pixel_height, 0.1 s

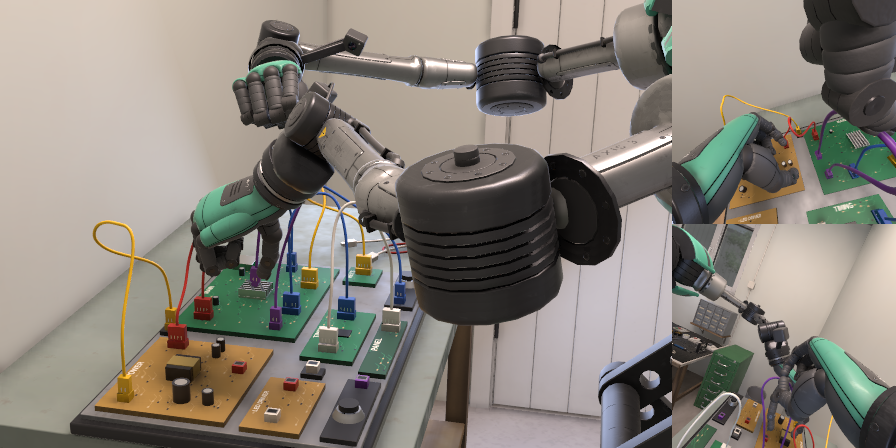R -40 265 1033, 19 72 -67, -15 -65 -75, 0, tips 18 38 106, 20 51 108, 6 44 66, -10 42 59, -21 41 54. L -105 389 994, 2 93 37, 99 2 -11, 24, tips 15 -19 124, 15 -73 126, 7 -44 74, -10 -40 66, -21 -40 59. Base. Camera 514, 0 32 95, 100 0 0

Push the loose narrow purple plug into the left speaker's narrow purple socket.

R297146250500500500501t500503498i500496497m500500500r500500500l500500499 L241267121501498502492t500493500i500506500m500500500r500500500l500500500 B500500500
